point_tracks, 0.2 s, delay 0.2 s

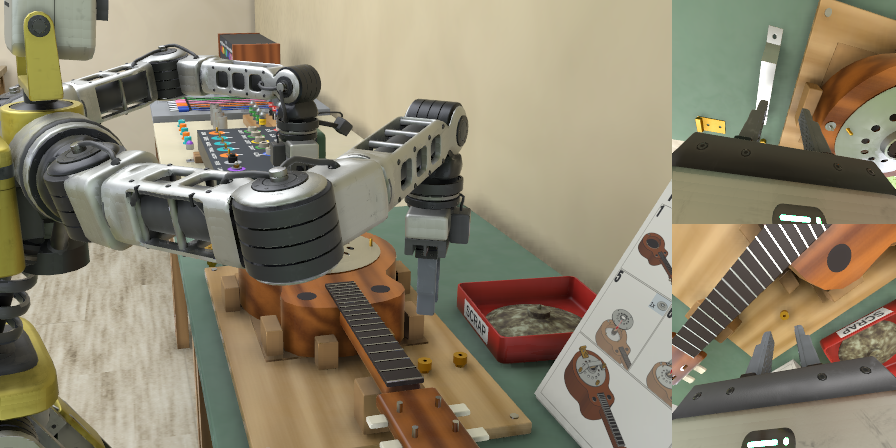R 111 89 973, 0 95 31, 22 -30 93, 30. L -63 -29 1374, 0 95 31, 24 30 -92, 44. Base. Camera 485, 0 -95 -31
0: (430.9, 201.8, 0.936)
1: (424.4, 305.2, 0.950)
2: (429.1, 289.1, 0.996)
10: (297.0, 136.9, 1.337)
11: (301.7, 211.5, 1.344)
12: (294.3, 201.0, 1.403)
base: (0.000, 0.000, 0.000)

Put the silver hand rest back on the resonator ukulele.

0: (430.9, 201.7, 0.936)
1: (424.4, 305.1, 0.950)
2: (429.1, 289.0, 0.996)
10: (294.1, 154.4, 1.380)
11: (298.7, 226.6, 1.387)
12: (291.6, 215.8, 1.446)
